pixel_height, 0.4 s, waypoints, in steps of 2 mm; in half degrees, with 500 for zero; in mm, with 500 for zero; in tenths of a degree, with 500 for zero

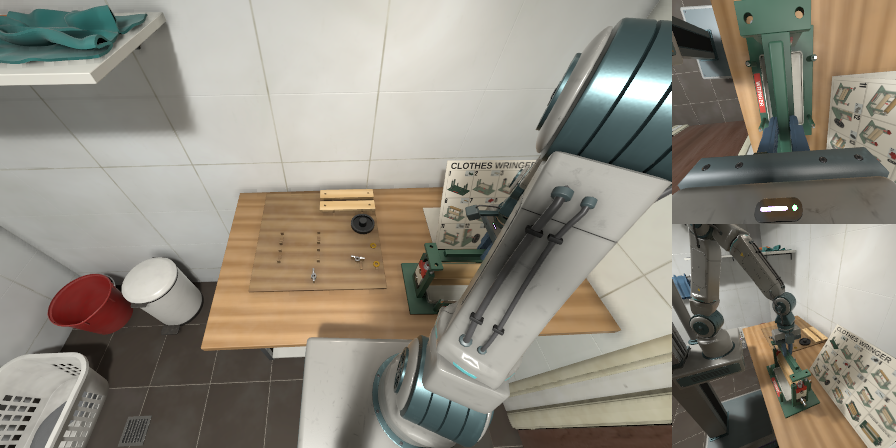R 377 577 366, 0 100 0, -2 0 100, 16. Base. Camera 1567, 0 78 62, 100 0 0

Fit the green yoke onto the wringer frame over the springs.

R483252493500501500484 B500500500
